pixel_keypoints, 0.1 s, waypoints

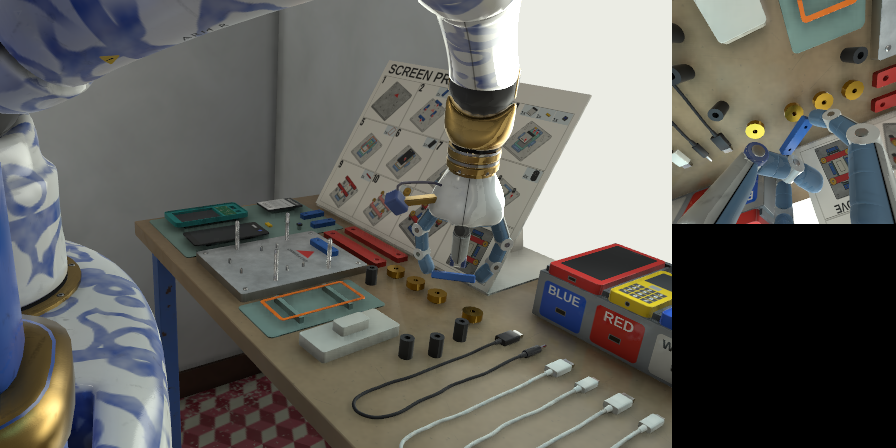R 153 66 756, -2 87 49, 27 -47 84, 54, tips 0 29 102, 38 18 148, -30 17 146. Base. Camera 359, 6 -94 -35

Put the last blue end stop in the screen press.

R632440516624591498615561489t500499500i494499499m508499498 B499501500
